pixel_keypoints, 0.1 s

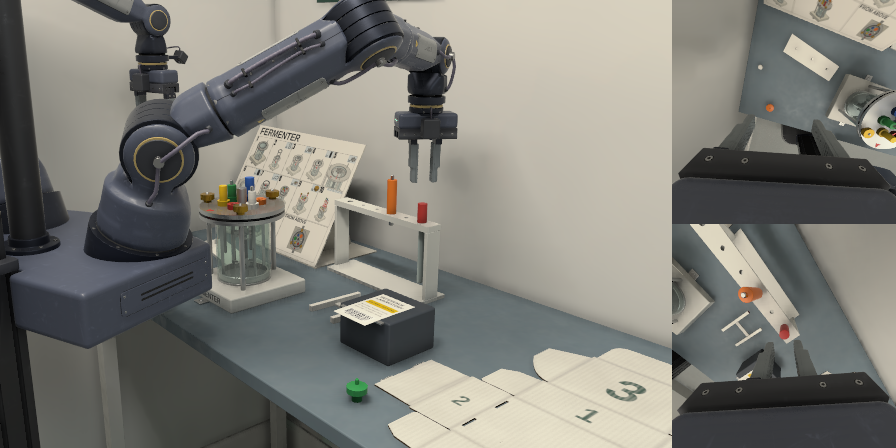R 167 -93 1350, -1 96 27, 99 -3 14, 27. L -399 -220 1568, 0 96 28, 80 17 -58, 82. Base. Camera 1290, 0 -96 -27

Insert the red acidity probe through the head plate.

R589339502575433502599432501 L318269500 B500500500
